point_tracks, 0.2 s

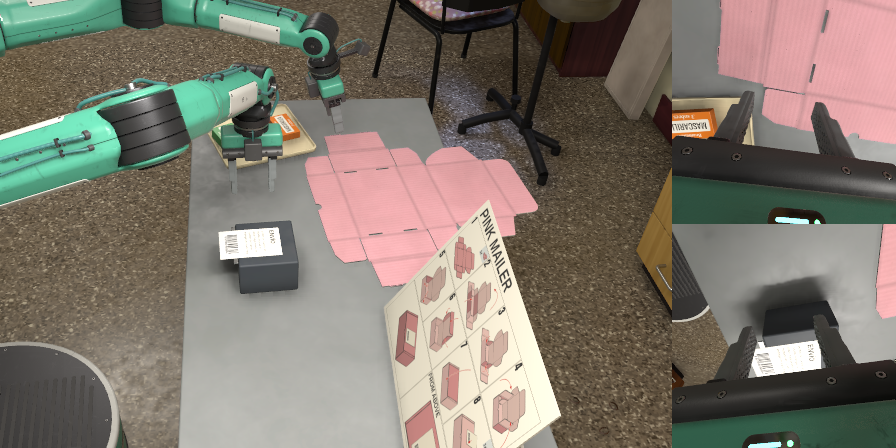R -160 -74 1462, -4 84 55, 99 -6 16, 60. L -2 -233 1671, 16 71 69, 24 65 -72, 60. Base. Camera 1847, 5 -75 -66
0: (250.4, 128.2, 1.396)
1: (231.0, 185.6, 1.456)
2: (272.7, 183.3, 1.468)
10: (324.7, 71.3, 1.588)
11: (338.3, 127.4, 1.642)
12: (329.6, 107.7, 1.699)
base: (0.000, 0.000, 0.000)

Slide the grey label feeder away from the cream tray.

0: (258.3, 152.4, 1.423)
1: (240.6, 207.6, 1.483)
2: (277.9, 205.6, 1.494)
10: (324.8, 71.4, 1.588)
11: (338.4, 127.5, 1.642)
12: (329.6, 107.8, 1.699)
